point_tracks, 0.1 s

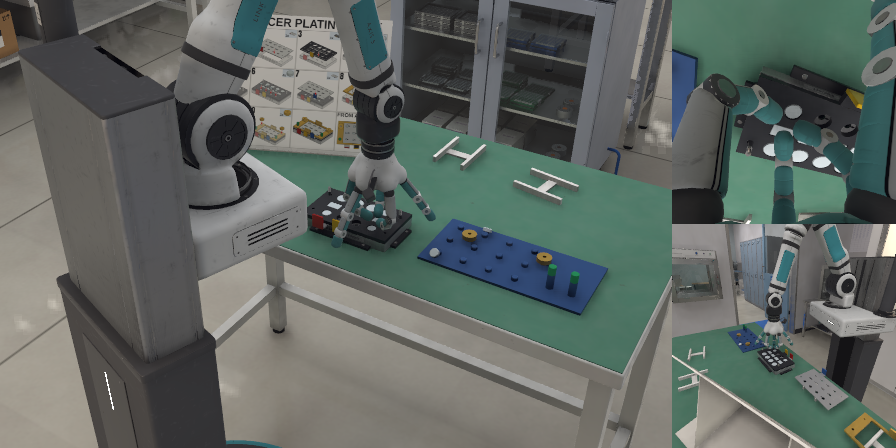R 76 -5 1573, 1 83 56, -42 -50 75, 17, tips 0 -16 133, 97 -32 142, 10 13 133, -10 14 133, -99 -32 141. Base. Camera 919, -1 -83 -56
0: (376.4, 165.0, 1.506)
1: (379.9, 225.4, 1.560)
2: (370.9, 215.6, 1.587)
3: (0.000, -0.016, 0.133)
4: (0.097, -0.032, 0.142)
5: (0.010, 0.013, 0.133)
6: (-0.010, 0.014, 0.133)
7: (-0.099, -0.032, 0.141)
base: (0.000, 0.000, 0.000)

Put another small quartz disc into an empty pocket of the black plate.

0: (401.2, 166.5, 1.480)
1: (406.2, 229.1, 1.530)
2: (392.0, 216.8, 1.564)
3: (0.000, -0.022, 0.133)
4: (0.110, -0.036, 0.132)
5: (0.013, 0.017, 0.133)
6: (-0.013, 0.018, 0.133)
7: (-0.106, -0.035, 0.135)
